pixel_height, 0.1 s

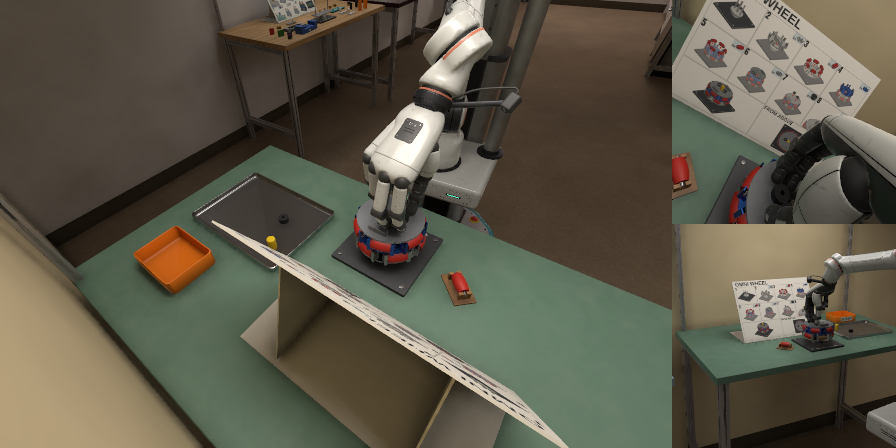R 109 434 456, 1 100 0, -71 1 -71, 26, tips 21 43 177, 33 91 178, 9 91 178, -14 57 93, -30 55 84. Camera 555, -4 71 71, 100 5 0

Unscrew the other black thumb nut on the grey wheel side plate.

R403213122501534502482t501515496i499494498m500493497r500500496l501501497
